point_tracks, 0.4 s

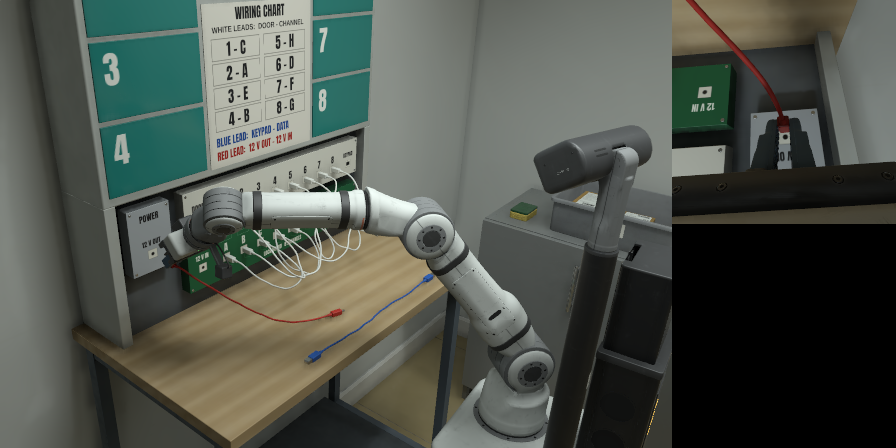R -327 72 1232, -58 42 69, -63 31 -72, 11. Base. Camera 774, 2 -91 -41
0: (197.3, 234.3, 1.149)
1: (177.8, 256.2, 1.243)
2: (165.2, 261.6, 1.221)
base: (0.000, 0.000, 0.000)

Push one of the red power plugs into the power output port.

0: (192.3, 231.2, 1.158)
1: (171.2, 253.8, 1.248)
2: (163.0, 257.2, 1.234)
